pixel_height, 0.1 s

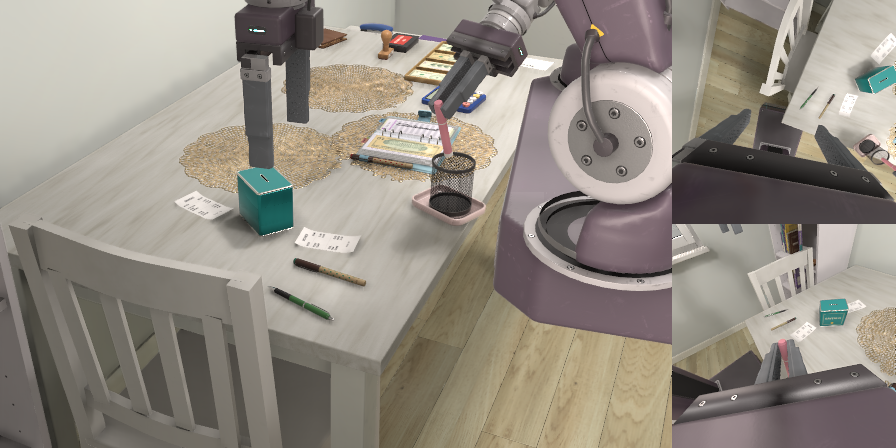R 164 484 1180, -59 57 -57, -70 0 72, 13. L -58 373 832, 0 100 0, 27 0 96, 110. Camera 676, 0 51 86, 100 0 0

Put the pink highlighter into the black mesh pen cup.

R444115174500500500487 L280131303500500500500
